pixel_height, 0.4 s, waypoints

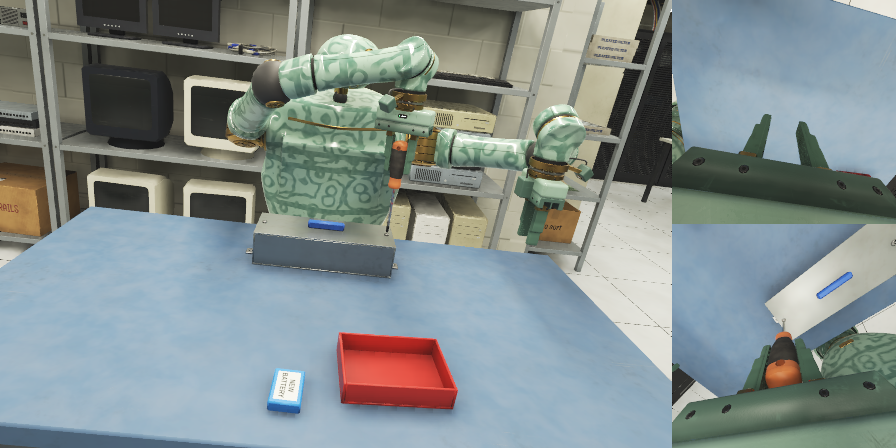R 157 230 955, 1 100 0, -92 1 38, 31. L 423 314 859, 0 100 0, -1 0 -100, 36. Base. Camera 463, 4 36 93, 99 -12 0

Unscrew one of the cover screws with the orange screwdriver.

R397165234500603499469 L527233149 B500500500
